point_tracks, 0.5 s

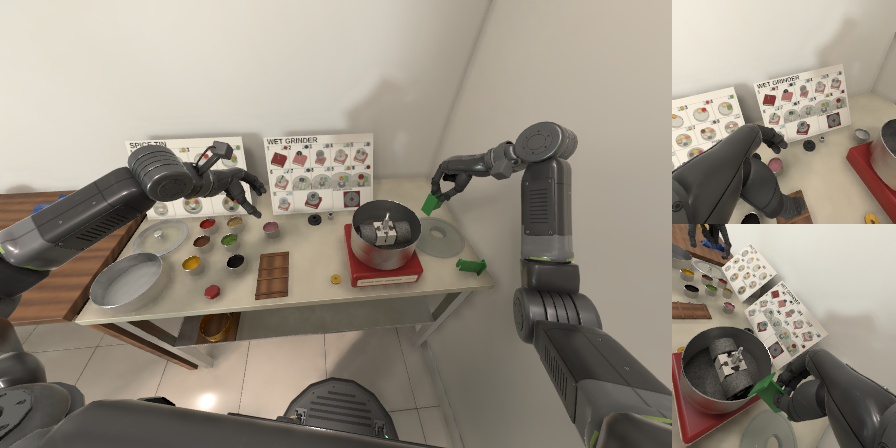R 273 -75 586, -11 64 76, -64 -63 44, 0, tips 16 39 124, 23 55 125, 6 51 125, -10 43 56, -22 42 51. L -198 -58 571, 47 55 69, 14 73 -67, 72, tips 15 -3 124, 24 -90 125, 7 -90 125, -10 -40 66, -22 -39 59. Base. Head 7 47. Camera 661, 0 -68 -73
0: (464.5, 154.3, 0.495)
1: (442.6, 196.6, 0.582)
2: (436.1, 192.2, 0.591)
3: (0.016, 0.039, 0.124)
4: (0.023, 0.055, 0.125)
5: (0.006, 0.051, 0.125)
6: (-0.010, 0.043, 0.056)
7: (-0.022, 0.042, 0.051)
10: (218.5, 166.3, 0.488)
11: (255.7, 213.0, 0.540)
12: (259.0, 189.2, 0.602)
13: (0.015, -0.003, 0.124)
14: (0.024, -0.090, 0.125)
15: (0.007, -0.090, 0.125)
16: (-0.010, -0.040, 0.066)
17: (-0.022, -0.039, 0.059)
base: (0.000, 0.000, 0.000)
head: (0.120, 0.819)

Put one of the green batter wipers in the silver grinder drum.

0: (444.2, 156.8, 0.476)
1: (427.8, 200.1, 0.563)
2: (419.8, 198.1, 0.566)
3: (0.015, 0.058, 0.116)
4: (0.022, 0.047, 0.122)
5: (0.005, 0.041, 0.120)
6: (-0.010, 0.044, 0.055)
7: (-0.021, 0.041, 0.051)
10: (218.4, 166.3, 0.488)
11: (255.5, 212.9, 0.541)
12: (258.8, 189.2, 0.602)
14: (0.023, -0.090, 0.125)
15: (0.006, -0.091, 0.125)
17: (-0.021, -0.039, 0.059)
